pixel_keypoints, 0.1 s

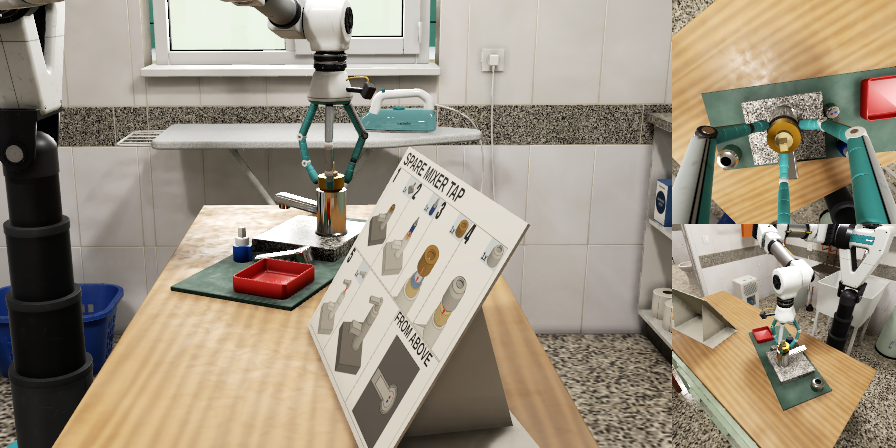R -10 -83 1599, 1 96 27, -89 13 -44, 52, tips 0 -32 199, 29 16 200, -28 16 200. Camera 484, 0 -96 -27

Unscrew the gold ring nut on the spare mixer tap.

R494337500514433486474431514t500499500i500500500m498501500
